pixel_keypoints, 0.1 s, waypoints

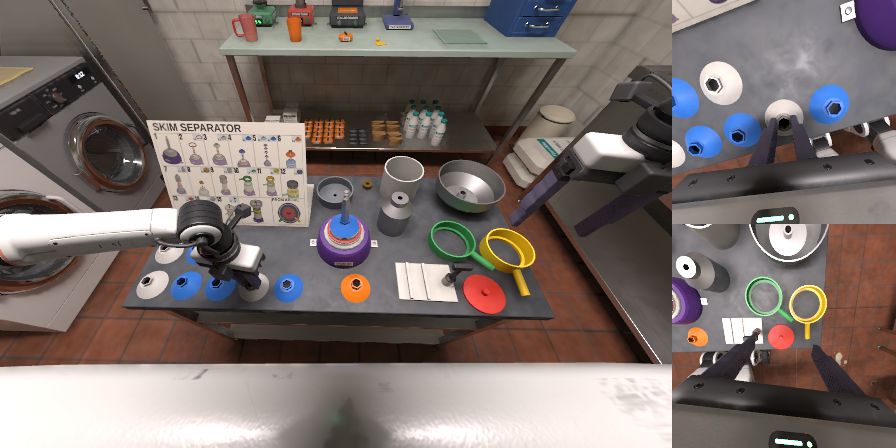R 399 -2 418, 0 58 81, 98 16 -12, 104. L -220 149 575, 0 58 81, 98 15 -10, 24. Base. Camera 588, 0 -58 -81

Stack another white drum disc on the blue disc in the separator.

R776424498676489500748505499 L395551482419584486406581485 B500500500
